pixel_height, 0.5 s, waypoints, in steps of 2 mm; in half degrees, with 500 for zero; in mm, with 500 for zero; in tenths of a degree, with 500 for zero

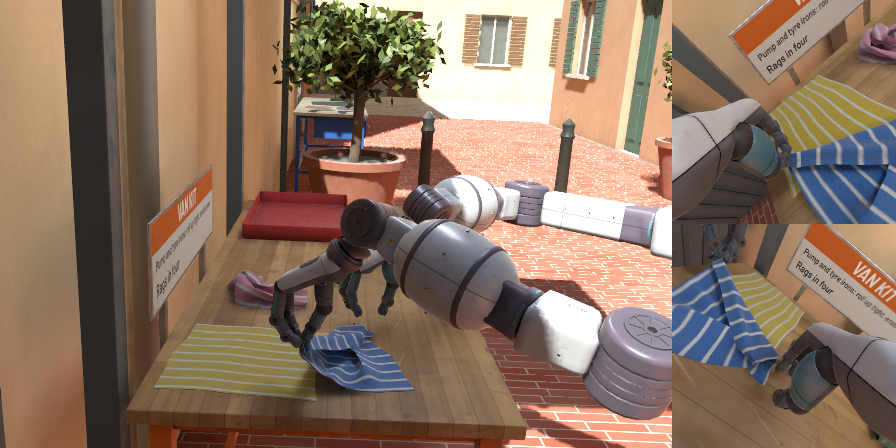R 100 558 1400, 0 100 0, -99 0 -10, 35, tips 21 30 153, 30 86 154, 6 86 155. L -37 507 1124, 0 100 -1, 98 0 -21, 0, tips 22 -54 150, 30 -71 154, 6 -66 152. Base. Camera 1459, 1 26 97, 100 -4 0

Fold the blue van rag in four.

R369306451500500500499t500500500i500500500m500500500 L288340470500500501501t502483493i499516493m500504498 B500500500
